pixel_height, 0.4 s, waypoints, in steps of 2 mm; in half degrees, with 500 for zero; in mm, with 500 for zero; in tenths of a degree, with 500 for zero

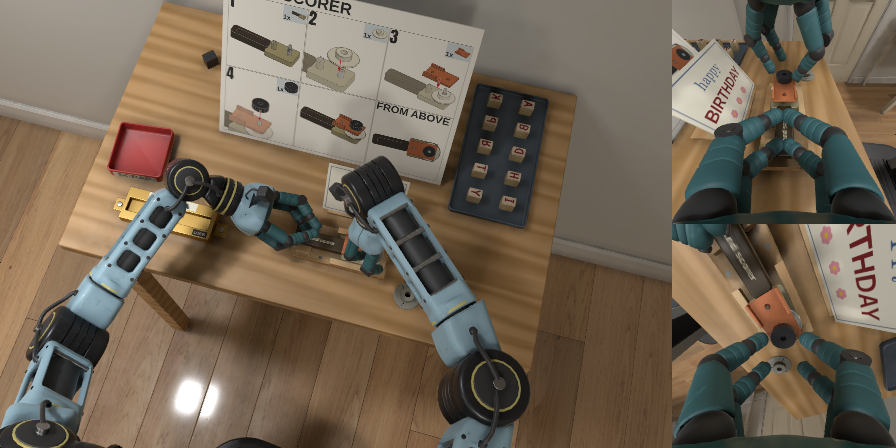R 74 1096 366, 10 99 -9, 68 0 74, 31, tips 19 -23 131, 19 24 131, -19 23 131, -19 -23 131. L -45 1108 405, 85 47 -22, -26 0 -97, 0, tips 19 5 131, 19 -8 131, -19 -7 131, -19 6 130. Base. Camera 1964, 0 94 35, 100 0 0

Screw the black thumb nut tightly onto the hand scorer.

R380241432500382499501t500500500i500500500m500500500r500500500 L307231426500500501501t500498498i500504499m500504498r500496499 B500500500
